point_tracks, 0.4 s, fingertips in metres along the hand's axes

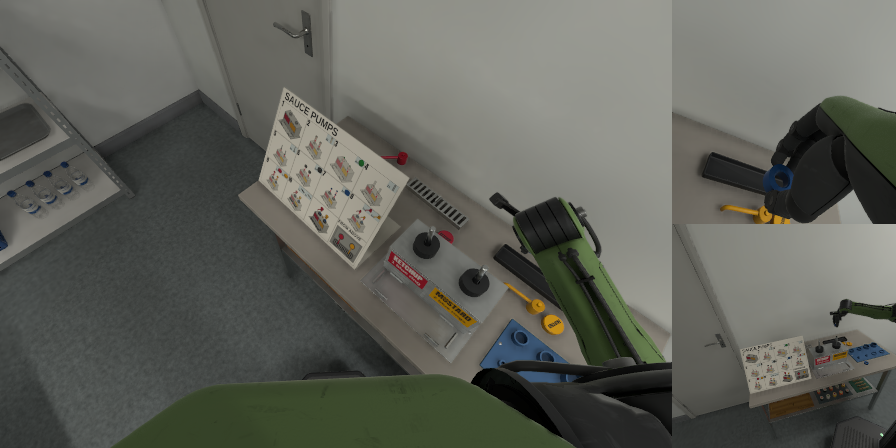R 404 41 657, 9 50 86, 87 -46 17, 24, tips 15 27 124, 24 66 126, 6 66 125, -10 41 60. Base. Camera 875, 0 -50 -87
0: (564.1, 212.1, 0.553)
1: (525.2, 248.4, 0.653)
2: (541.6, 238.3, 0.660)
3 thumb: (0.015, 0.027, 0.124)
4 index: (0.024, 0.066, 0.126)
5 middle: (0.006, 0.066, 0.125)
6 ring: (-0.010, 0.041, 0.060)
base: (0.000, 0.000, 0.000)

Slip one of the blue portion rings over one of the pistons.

0: (530.6, 228.2, 0.540)
1: (495.2, 261.8, 0.639)
2: (503.8, 252.8, 0.649)
3 thumb: (0.015, 0.030, 0.123)
4 index: (0.024, 0.064, 0.125)
5 middle: (0.006, 0.063, 0.124)
6 ring: (-0.010, 0.041, 0.062)
